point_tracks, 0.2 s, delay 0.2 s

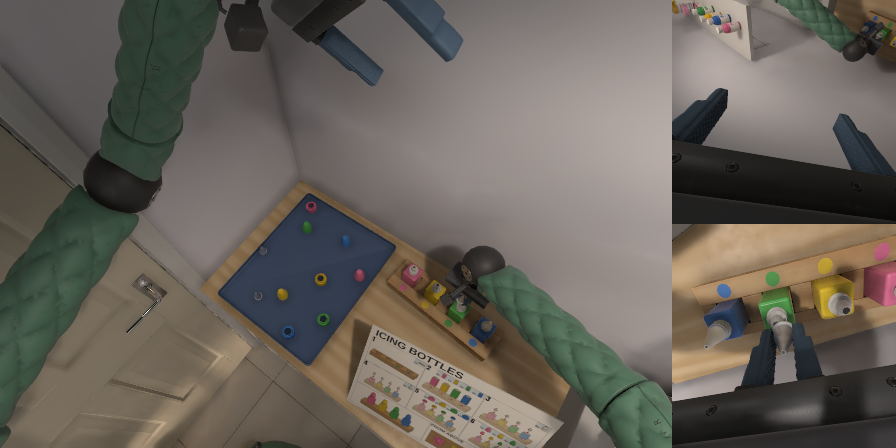R 329 191 1029, 7 49 87, -73 -57 37, 18. L 63 -157 377, 76 46 45, -44 -14 89, 110. Base. Camera 1169, -6 -49 -87
0: (472.5, 279.9, 0.924)
1: (468.0, 301.3, 1.022)
2: (455.4, 291.8, 1.036)
10: (300.3, -37.4, 0.323)
11: (366.7, 71.8, 0.435)
12: (449.1, 39.3, 0.319)
base: (0.000, 0.000, 0.000)

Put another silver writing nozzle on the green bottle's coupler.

0: (475.0, 283.8, 0.934)
1: (467.2, 302.4, 1.035)
2: (460.7, 297.5, 1.042)
10: (300.4, -37.0, 0.325)
11: (366.4, 71.7, 0.437)
12: (448.3, 39.3, 0.321)
